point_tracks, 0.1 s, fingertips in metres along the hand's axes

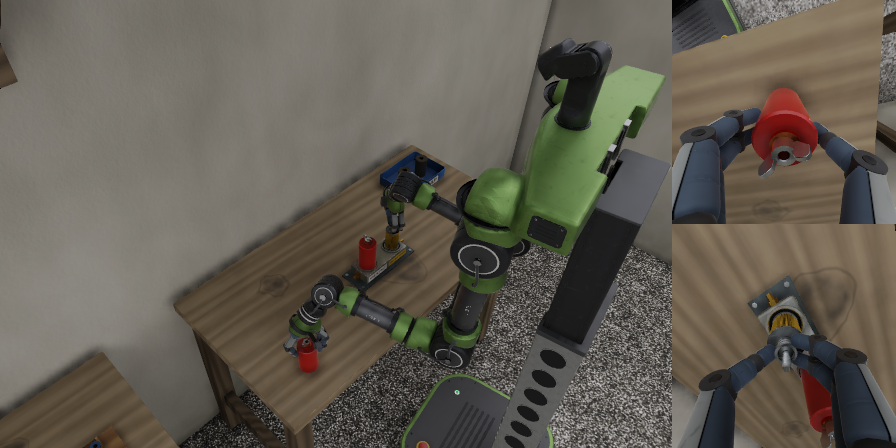R 187 2 1893, 1 71 70, 32 66 -67, 14, tips 0 -16 144, 12 16 146, -12 15 146. L -82 356 1627, 2 71 70, -91 30 -28, 49, tips 0 35 145, 12 -32 146, -12 -31 146. Base. Camera 2304, -2 -71 -70
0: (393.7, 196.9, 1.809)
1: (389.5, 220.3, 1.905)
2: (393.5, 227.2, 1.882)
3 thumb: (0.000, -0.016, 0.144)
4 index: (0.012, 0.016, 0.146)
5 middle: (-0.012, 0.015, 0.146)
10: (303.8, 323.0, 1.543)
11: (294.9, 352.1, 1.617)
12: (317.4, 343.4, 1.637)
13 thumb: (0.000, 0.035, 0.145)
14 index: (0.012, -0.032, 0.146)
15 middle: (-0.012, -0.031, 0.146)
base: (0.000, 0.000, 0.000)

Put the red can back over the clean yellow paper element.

0: (393.8, 196.5, 1.808)
1: (390.4, 221.4, 1.899)
2: (392.8, 225.4, 1.886)
3 thumb: (0.000, -0.014, 0.144)
4 index: (0.012, 0.014, 0.146)
5 middle: (-0.012, 0.013, 0.146)
10: (305.4, 314.7, 1.529)
11: (298.6, 343.2, 1.606)
12: (316.5, 336.6, 1.621)
13 thumb: (0.000, 0.013, 0.140)
14 index: (0.012, -0.017, 0.143)
15 middle: (-0.012, -0.013, 0.141)
